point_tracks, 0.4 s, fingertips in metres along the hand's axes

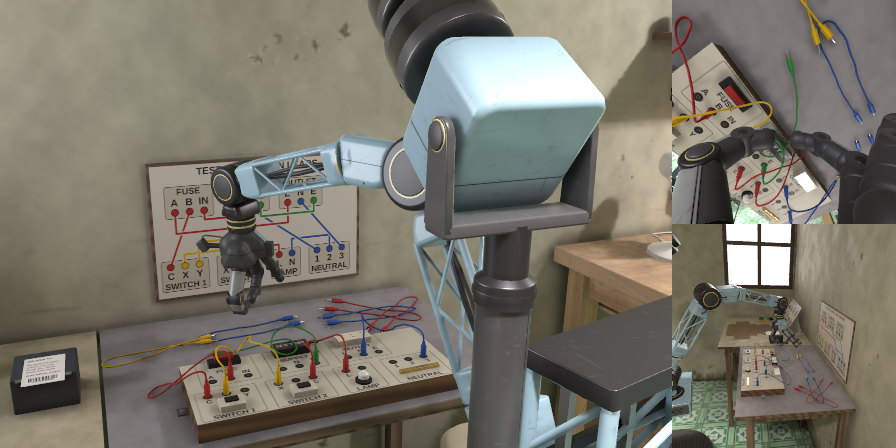R -188 176 1427, 3 94 35, 23 -35 91, 17, tips 0 -23 157, 30 124 158, 0 17 159, -30 124 157. Camera 1519, 0 -96 -27
0: (243.3, 253.1, 1.385)
1: (244.9, 308.1, 1.410)
2: (251.0, 300.2, 1.444)
3 thumb: (0.000, -0.023, 0.157)
4 index: (0.030, 0.124, 0.158)
5 middle: (0.000, 0.017, 0.159)
6 ring: (-0.030, 0.124, 0.157)

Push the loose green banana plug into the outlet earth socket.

0: (220.6, 269.9, 1.431)
1: (222.8, 322.6, 1.458)
2: (224.5, 313.3, 1.495)
3 thumb: (0.000, -0.023, 0.158)
4 index: (0.030, 0.125, 0.158)
5 middle: (0.000, 0.021, 0.160)
6 ring: (-0.030, 0.125, 0.158)
